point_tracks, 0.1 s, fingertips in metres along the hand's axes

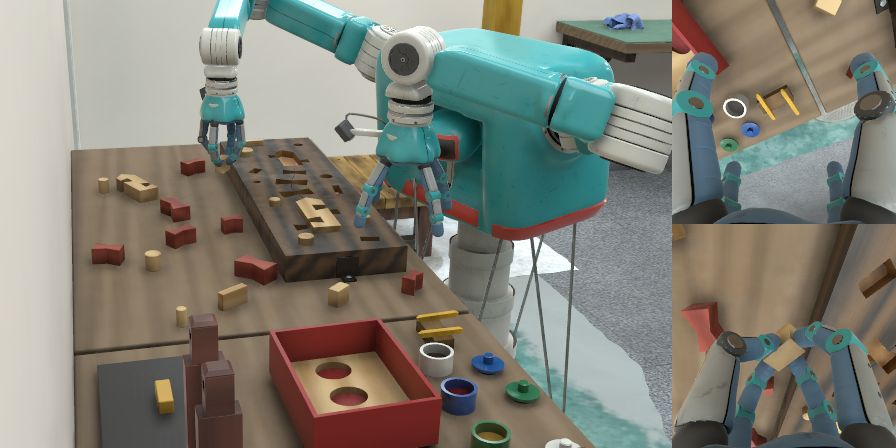R -218 -127 1713, -3 93 36, 95 13 -27, 12, tips 0 -13 122, 19 0 122, 0 12 123, -19 0 122. L 94 -17 1216, -3 93 36, -53 -32 78, 126, tips 0 73 123, 73 0 123, 0 -73 123, -73 0 123. Base. Camera 599, 3 -93 -36
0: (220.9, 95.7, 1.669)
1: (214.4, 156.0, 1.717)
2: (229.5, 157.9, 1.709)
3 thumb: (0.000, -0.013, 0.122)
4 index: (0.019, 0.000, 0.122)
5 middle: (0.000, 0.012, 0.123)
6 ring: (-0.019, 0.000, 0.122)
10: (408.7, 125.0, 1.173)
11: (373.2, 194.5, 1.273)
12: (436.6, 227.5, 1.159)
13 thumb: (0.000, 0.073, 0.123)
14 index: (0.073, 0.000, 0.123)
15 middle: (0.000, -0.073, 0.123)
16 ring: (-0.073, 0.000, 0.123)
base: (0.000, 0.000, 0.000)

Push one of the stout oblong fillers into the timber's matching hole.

0: (236.4, 90.6, 1.706)
1: (232.5, 150.0, 1.752)
2: (241.8, 151.2, 1.746)
3 thumb: (0.000, 0.016, 0.098)
4 index: (-0.023, 0.000, 0.086)
5 middle: (0.000, -0.028, 0.082)
6 ring: (0.023, 0.000, 0.086)
10: (408.5, 125.1, 1.173)
11: (373.1, 194.6, 1.273)
12: (436.5, 227.6, 1.159)
